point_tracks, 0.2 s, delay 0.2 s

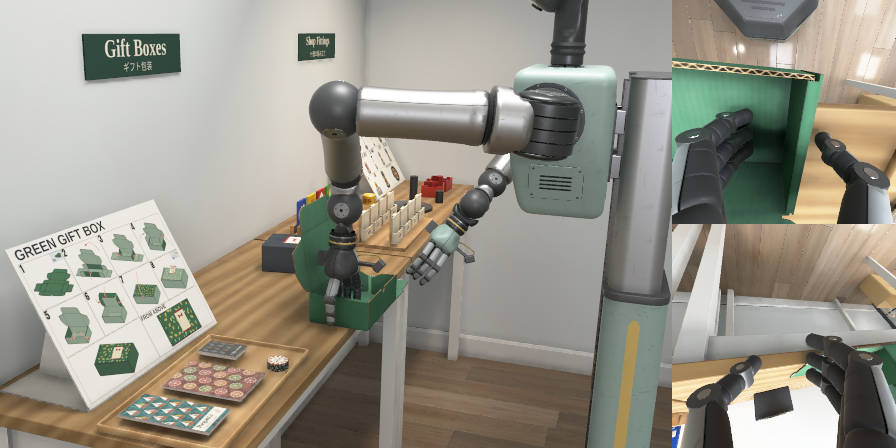R 212 126 1970, -64 76 6, 0 8 -100, 50, tips 0 -35 145, 23 33 147, 0 33 147, -23 33 147. L 5 192 1638, -6 97 22, -34 19 -92, 71, tips 0 45 145, 23 -43 147, 0 -44 146, -23 -44 146. Base. Camera 1408, 2 -97 -25
0: (445.3, 236.2, 1.962)
1: (414.1, 269.2, 2.005)
2: (416.9, 273.0, 1.935)
3: (0.000, -0.035, 0.145)
4: (0.023, 0.033, 0.147)
5: (0.000, 0.033, 0.147)
6: (-0.023, 0.033, 0.147)
10: (340.5, 257.9, 1.611)
11: (330.1, 317.2, 1.596)
12: (344.3, 304.8, 1.680)
13: (0.000, 0.045, 0.145)
14: (0.023, -0.043, 0.147)
15: (0.000, -0.044, 0.146)
16: (-0.023, -0.044, 0.146)
base: (0.000, 0.000, 0.000)

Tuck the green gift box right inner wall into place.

0: (443.6, 252.5, 1.977)
1: (414.3, 284.4, 2.029)
2: (411.4, 286.7, 1.960)
4: (0.023, 0.033, 0.146)
10: (339.4, 256.8, 1.618)
11: (328.3, 315.7, 1.600)
12: (341.7, 304.1, 1.685)
15: (0.000, -0.043, 0.146)
16: (-0.023, -0.043, 0.146)
